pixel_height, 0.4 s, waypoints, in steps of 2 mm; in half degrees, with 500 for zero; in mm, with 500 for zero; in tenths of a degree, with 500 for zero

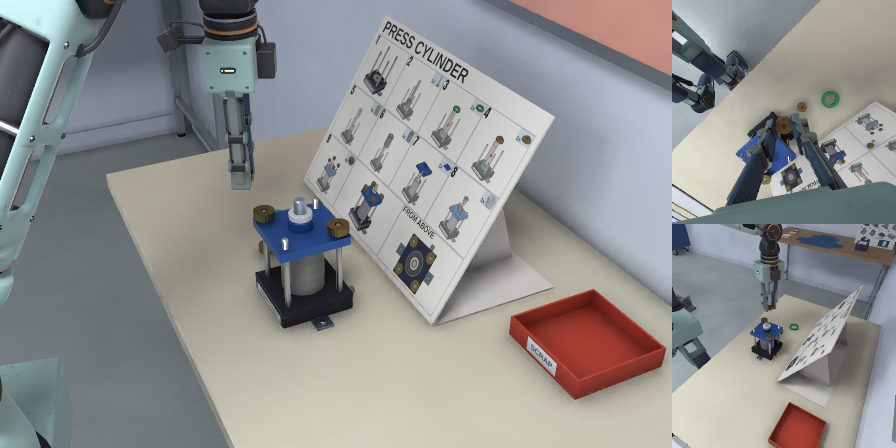R -128 507 940, 0 100 0, 2 0 100, 26. Base. Camera 1474, -1 54 84, 100 1 0

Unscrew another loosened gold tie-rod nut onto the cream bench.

R224225438500525501474 B500500500
